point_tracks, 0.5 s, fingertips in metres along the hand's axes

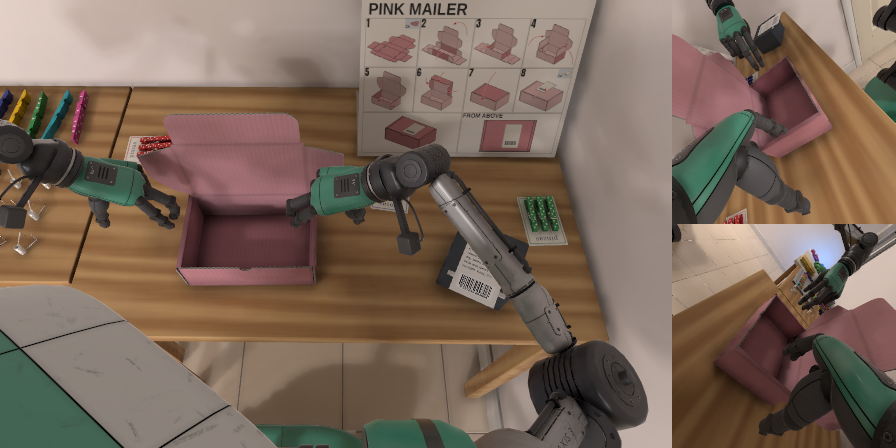R -15 -9 768, -14 29 95, -99 -2 -14, 92, tips 15 -6 124, 23 101 125, 6 101 125, -10 40 66, -22 39 60. L -331 -6 761, -3 48 88, -100 5 -6, 93, tips 15 9 124, 23 -97 127, 6 -101 125, -10 -40 66, -21 -39 60. Base. Camera 781, 0 -49 -87
0: (336.7, 192.6, 0.654)
1: (358.9, 218.7, 0.776)
2: (293.1, 216.9, 0.760)
3 thumb: (0.015, -0.006, 0.124)
4 index: (0.023, 0.101, 0.125)
5 middle: (0.006, 0.101, 0.125)
6 ring: (-0.010, 0.040, 0.066)
7 little: (-0.022, 0.039, 0.060)
10: (108.4, 178.7, 0.656)
11: (102.8, 221.1, 0.758)
12: (172.0, 217.7, 0.765)
13 thumb: (0.015, 0.009, 0.124)
14 index: (0.023, -0.097, 0.127)
15 middle: (0.006, -0.101, 0.125)
16 ring: (-0.010, -0.040, 0.066)
17 little: (-0.021, -0.039, 0.060)
base: (0.000, 0.000, 0.000)

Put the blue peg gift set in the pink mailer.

0: (396.8, 175.4, 0.691)
1: (414.9, 204.7, 0.807)
2: (354.4, 199.2, 0.804)
3 thumb: (0.016, -0.005, 0.124)
4 index: (0.023, 0.098, 0.125)
5 middle: (0.006, 0.098, 0.125)
6 ring: (-0.010, 0.040, 0.065)
7 little: (-0.021, 0.039, 0.060)
10: (68.8, 155.0, 0.677)
11: (73.6, 213.9, 0.766)
12: (132.6, 183.0, 0.797)
13 thumb: (0.015, 0.000, 0.125)
14 index: (0.023, -0.101, 0.126)
15 middle: (0.006, -0.095, 0.126)
16 ring: (-0.010, -0.040, 0.065)
17 little: (-0.021, -0.039, 0.059)
